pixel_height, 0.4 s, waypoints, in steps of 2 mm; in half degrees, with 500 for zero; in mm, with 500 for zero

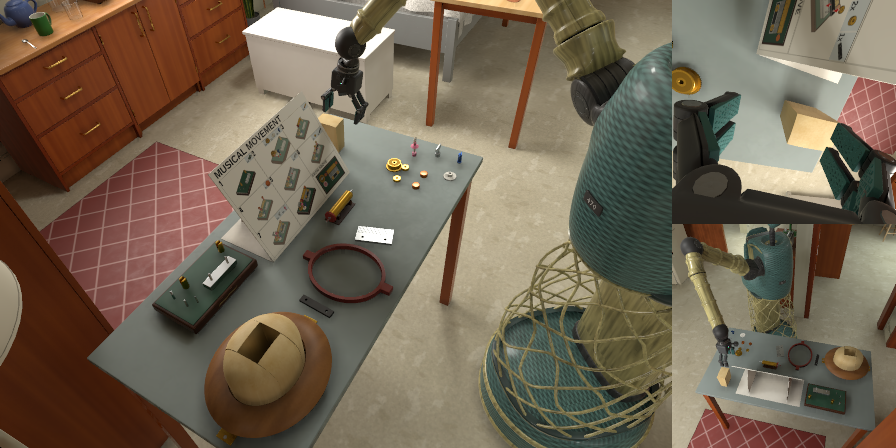R -40 866 1298, -15 99 4, -86 -15 49, 98. Camera 1838, -5 72 69, 100 7 0

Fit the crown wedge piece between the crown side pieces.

R325107478496501483500
